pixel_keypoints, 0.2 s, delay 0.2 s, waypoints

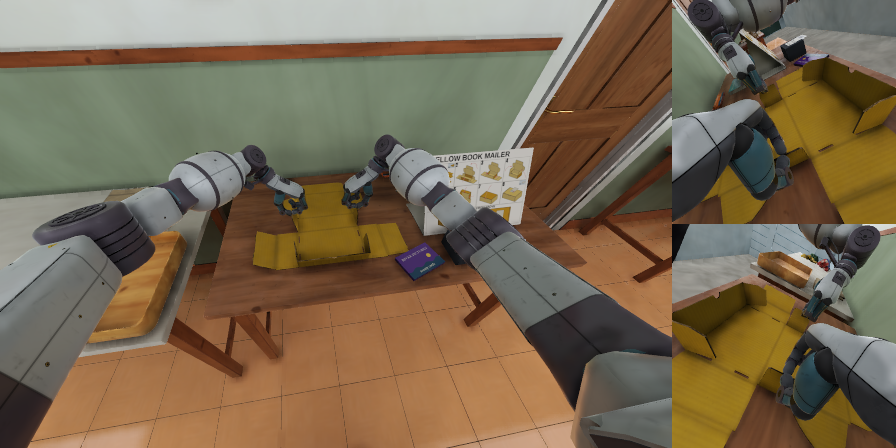R 82 -64 903, 2 77 63, -99 11 -10, 0, tips 25 50 131, 29 67 128, 9 55 79. L -163 -38 880, 2 77 63, -99 12 -11, 0, tips 24 -42 134, 30 -60 127, 9 -55 92. Base. Head -9 47. Camera 1461, 0 -68 -73

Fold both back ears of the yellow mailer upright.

R520434500521473500516474500t500499500i500501500m500499500 L452442497453484497461482498t500507501i497479508m500500500 B500500500
